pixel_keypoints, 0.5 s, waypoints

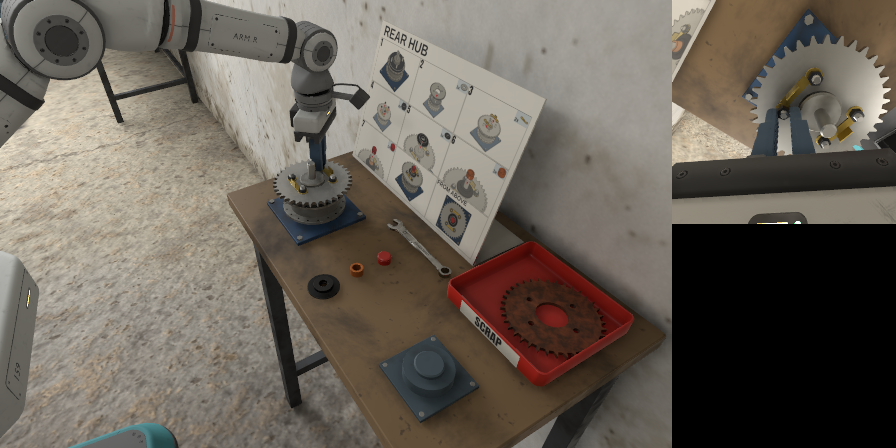R -33 -123 931, 4 76 65, -28 63 -73, 12. Base. Camera 605, -4 -76 -65

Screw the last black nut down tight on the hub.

R480319502491403490478404514 B500500500
